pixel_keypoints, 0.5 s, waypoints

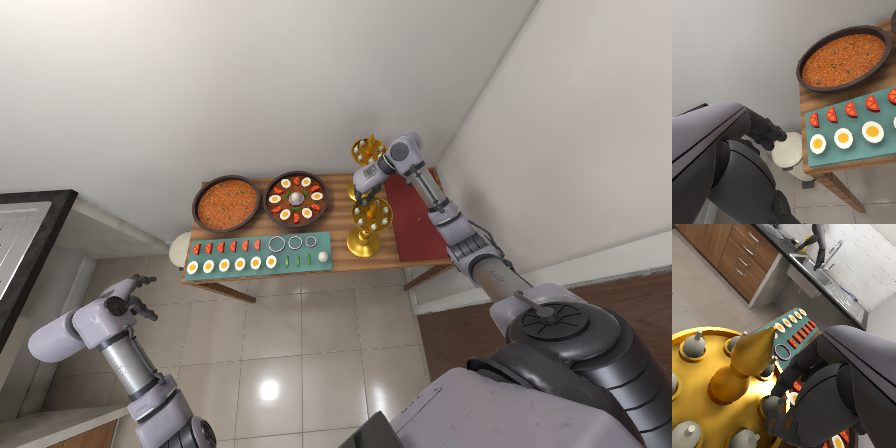R 94 -82 758, -3 44 90, -94 28 -17, 5, tips 15 32 124, 21 59 126, 5 44 63, -12 43 56, -28 40 51. L -538 216 651, 7 46 89, 47 77 -43, 96, tips 15 12 123, 26 -105 124, 5 -106 125, -16 -106 122, -40 -102 103. Base. Camera 1744, 0 -43 -90

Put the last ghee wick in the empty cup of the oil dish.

R532429500531460501522465499t500499500i500501500m500500500r500500500l500500500 Lt500500500 B500500500
